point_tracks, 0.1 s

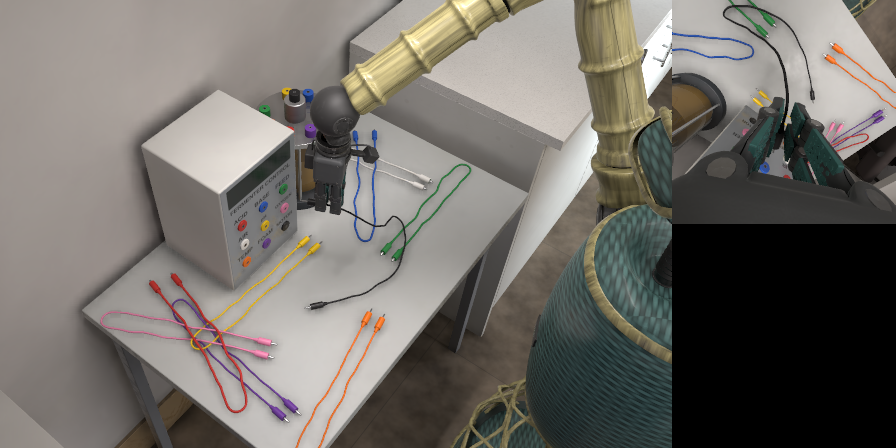R -13 -45 1405, -5 65 76, -21 74 -64, 12. Base. Camera 1283, 2 -65 -76
0: (331.2, 156.3, 1.314)
1: (330.3, 194.3, 1.415)
2: (326.7, 206.0, 1.395)
base: (0.000, 0.000, 0.000)

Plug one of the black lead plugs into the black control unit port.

0: (334.9, 179.2, 1.360)
1: (332.9, 216.0, 1.458)
2: (329.2, 223.0, 1.446)
